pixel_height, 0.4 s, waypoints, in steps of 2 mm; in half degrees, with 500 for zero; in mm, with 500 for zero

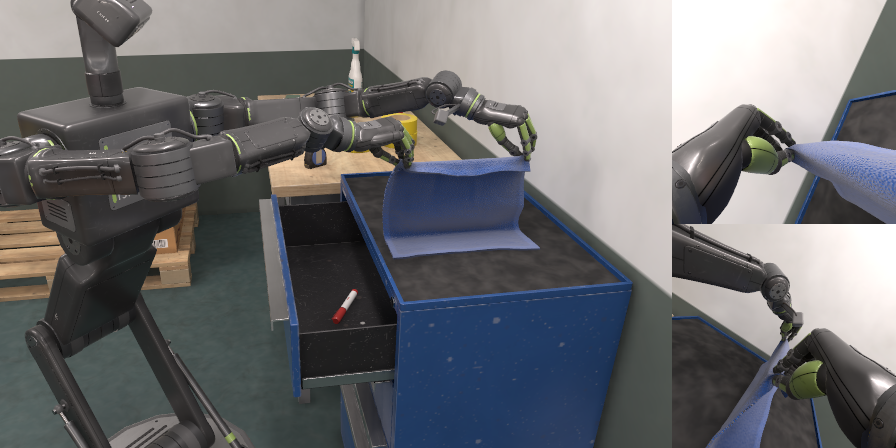R 130 400 1154, 53 80 30, 76 -60 25, 0, tips 16 38 125, 22 52 126, 3 52 126, -12 47 122, -27 49 109. L 401 411 1212, 51 86 -5, -73 46 50, 0, tips 16 -41 124, 24 -55 127, 2 -49 126, -12 -46 122, -28 -49 109. Camera 1560, 0 43 90, 100 0 0

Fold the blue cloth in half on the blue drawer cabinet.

R392179547501492503500t503535482i497478491m502491495r500501500l499500500 L509174542503484519500t504467482i495522490m503511494l500500500
